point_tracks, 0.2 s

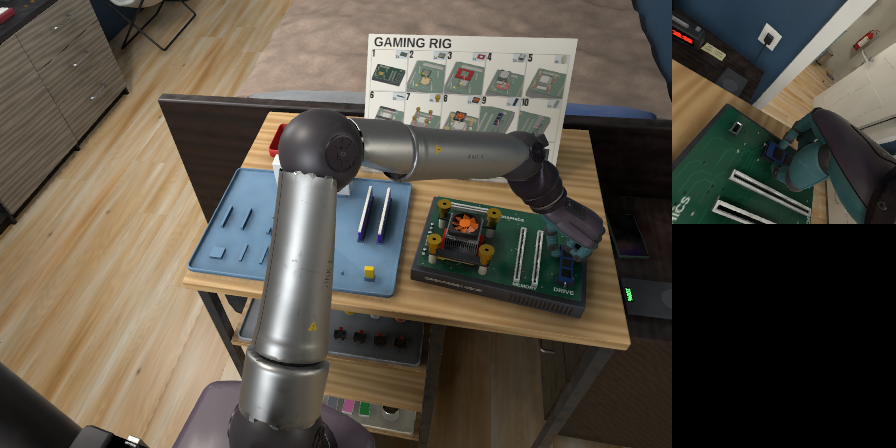R 413 53 878, 11 71 69, 93 18 -33, 11, tips 15 29 123, 16 65 125, 7 45 63, -10 43 56, -22 42 50. Base. Camera 774, -8 -68 -73
0: (583.6, 202.5, 0.794)
1: (557.7, 250.8, 0.883)
2: (576.8, 254.3, 0.872)
3: (0.015, 0.029, 0.123)
4: (0.016, 0.065, 0.125)
5: (0.007, 0.045, 0.063)
6: (-0.010, 0.043, 0.056)
7: (-0.022, 0.042, 0.050)
base: (0.000, 0.000, 0.000)

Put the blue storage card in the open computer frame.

0: (583.3, 202.7, 0.795)
1: (556.2, 250.7, 0.884)
2: (577.9, 254.7, 0.872)
3: (0.015, 0.025, 0.124)
4: (0.016, 0.066, 0.125)
6: (-0.010, 0.042, 0.056)
7: (-0.021, 0.041, 0.051)
